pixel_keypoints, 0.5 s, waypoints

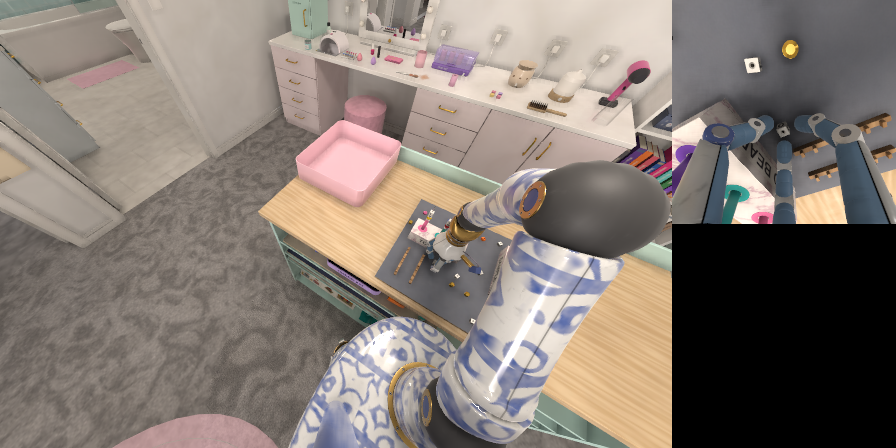R 334 123 744, 1 56 83, -100 -2 2, 27, tips 0 -22 147, 19 11 147, -18 11 146. Base. Camera 715, 0 -56 -83

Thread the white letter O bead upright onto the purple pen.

R613527504604554504593553504t500500500i500500500m500500500 B500500500
